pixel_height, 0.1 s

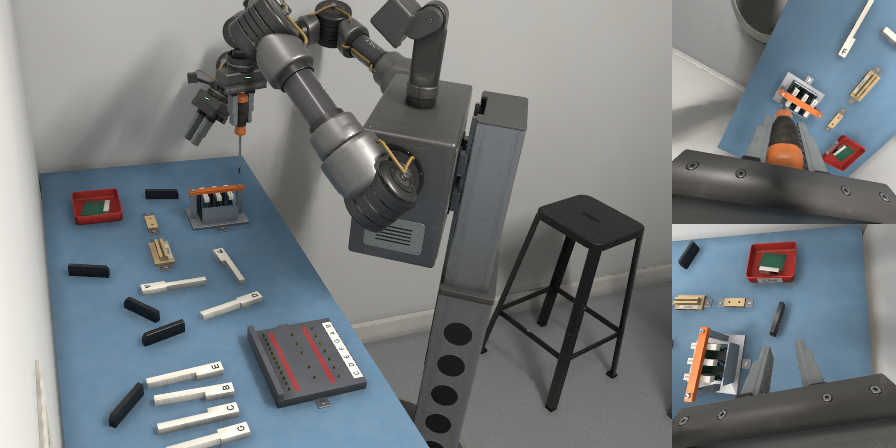R -309 747 1667, -46 81 -36, -60 1 80, 30. L -171 628 1536, 0 100 0, -77 0 -64, 29. Base. Camera 892, 4 50 86, 100 -9 0

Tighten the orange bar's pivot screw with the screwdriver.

R192137145 L240117264500495500471 B500500500
